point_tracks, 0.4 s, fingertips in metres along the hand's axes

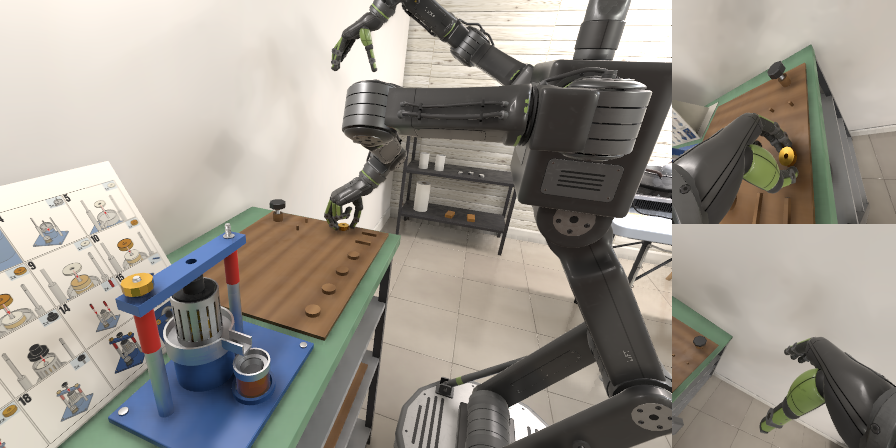R 51 -445 1002, -4 91 41, -93 -18 32, 96, tips 15 -12 123, 21 106 124, 4 106 125, -13 107 122, -28 104 102. L 21 0 960, -4 91 41, 100 0 8, 29, tips 15 -23 124, 24 -67 125, 6 -67 125, -10 -40 66, -22 -39 59. Base. Camera 416, 4 -91 -41
0: (355.6, 17.0, 0.953)
1: (372.9, 66.5, 0.983)
2: (334.0, 65.0, 1.020)
3 thumb: (0.015, -0.012, 0.123)
4 index: (0.021, 0.106, 0.124)
5 middle: (0.004, 0.106, 0.125)
6 ring: (-0.013, 0.107, 0.122)
7 little: (-0.028, 0.104, 0.102)
10: (344.8, 180.5, 0.911)
11: (351.7, 223.1, 0.962)
12: (333.8, 223.1, 0.958)
13 thumb: (0.015, -0.023, 0.124)
14 index: (0.024, -0.067, 0.125)
15 middle: (0.006, -0.067, 0.125)
16 ring: (-0.010, -0.040, 0.066)
17 little: (-0.022, -0.039, 0.059)
base: (0.000, 0.000, 0.000)

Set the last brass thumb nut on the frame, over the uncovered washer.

0: (355.6, 17.0, 0.953)
1: (372.8, 66.6, 0.983)
2: (334.0, 65.0, 1.020)
10: (344.8, 180.5, 0.911)
11: (348.1, 223.1, 0.961)
12: (337.3, 223.1, 0.959)
13 thumb: (0.016, -0.029, 0.123)
14 index: (0.024, -0.062, 0.125)
15 middle: (0.006, -0.062, 0.125)
16 ring: (-0.010, -0.041, 0.066)
17 little: (-0.021, -0.039, 0.059)
